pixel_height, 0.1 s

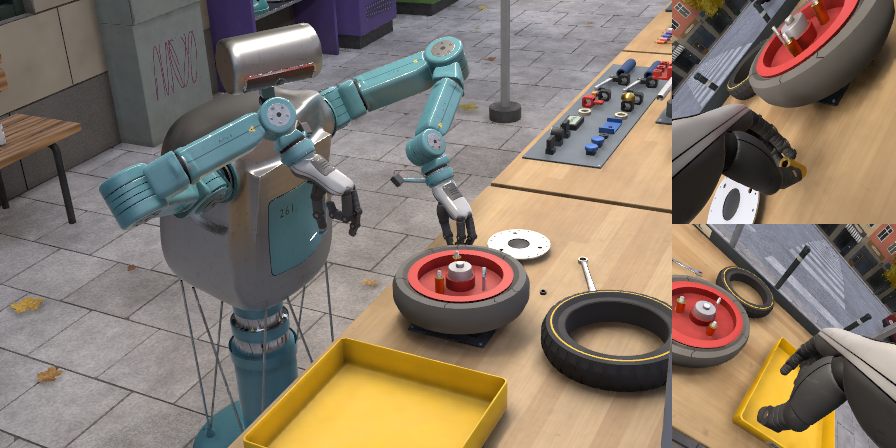R -56 747 1523, 0 100 1, 83 1 -55, 32, tips 16 15 125, 15 79 126, 6 44 74. L 188 963 1828, 0 100 0, -60 0 80, 10, tips 15 -34 124, 21 -59 125, 4 -60 125. Base. Camera 1020, -3 44 90, 100 8 0

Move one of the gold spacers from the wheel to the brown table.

R336224273500500500501t500500500i500500500m500500500 L455249042500500500490t501489497i500507498m500503499
